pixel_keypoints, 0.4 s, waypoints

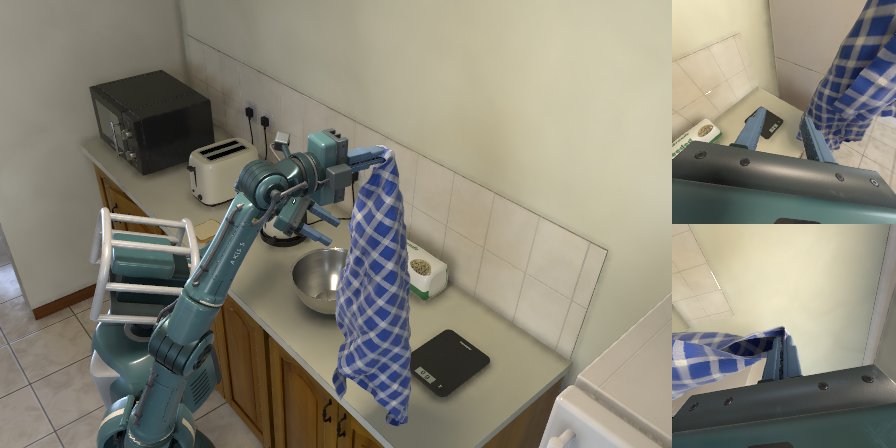R 65 -115 1004, 84 -27 48, 5 -83 -55, 2. L -13 16 1372, 85 50 14, -32 71 -62, 50. Camera 1321, 2 -82 -57

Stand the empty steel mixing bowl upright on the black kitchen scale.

R477419501537403499538389502 L438458566469520573482489567
